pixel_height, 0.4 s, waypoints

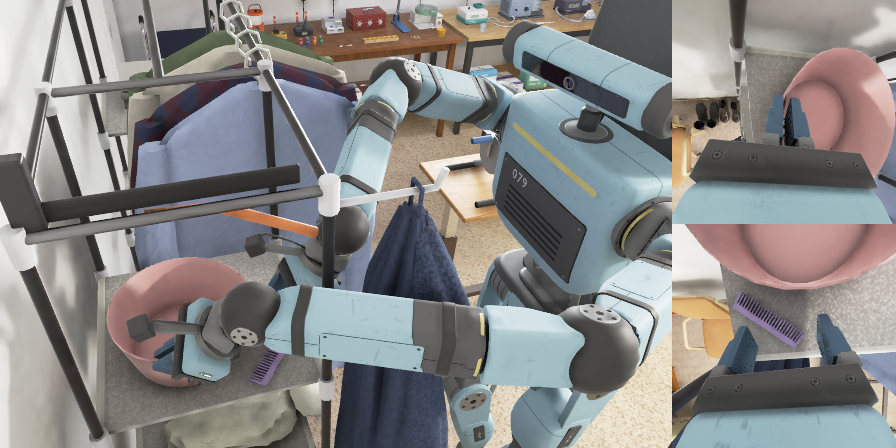R -69 651 606, -51 84 -19, -34 0 94, 74. L -214 625 492, -71 69 13, -8 -26 96, 7. Camera 709, 1 62 79, 100 -2 0

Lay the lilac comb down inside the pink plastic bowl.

R275330033500499500500 L169360084500500500493
